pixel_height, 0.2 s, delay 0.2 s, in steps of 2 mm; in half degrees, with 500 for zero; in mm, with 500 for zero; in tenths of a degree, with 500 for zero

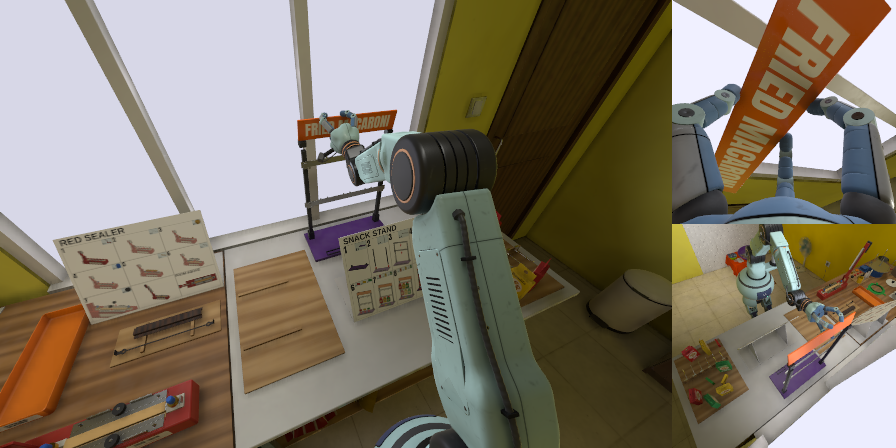R -8 273 819, -33 -19 92, 6 -98 -18, 71, tips 0 -59 146, 27 21 145, -30 21 146. Base. Camera 1578, 0 66 75, 100 0 0

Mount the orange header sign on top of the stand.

R333123648501498499485t501521499i495485497m502490498 B500500500
